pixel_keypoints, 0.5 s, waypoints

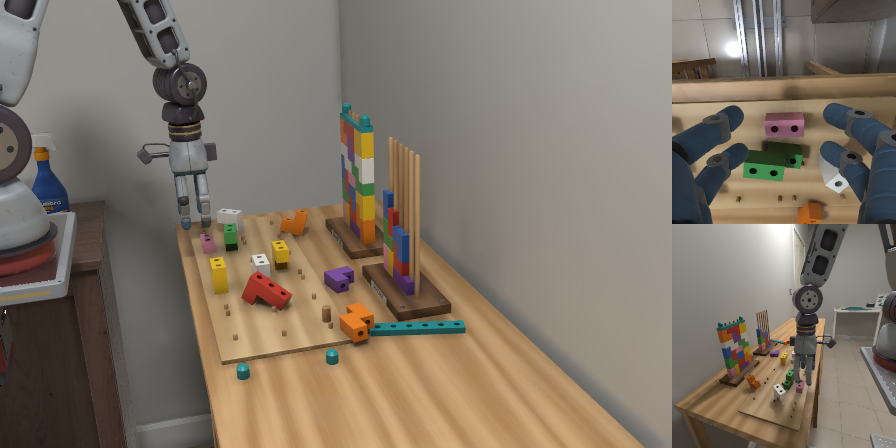R -272 -19 1406, 4 94 35, -26 -33 91, 65, tips 19 -41 146, 18 41 147, -18 40 147, -18 -41 147. Camera 1386, -4 -94 -35

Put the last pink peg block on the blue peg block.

R355424510363523514359504507t500506500i500492500m500492500r500508500
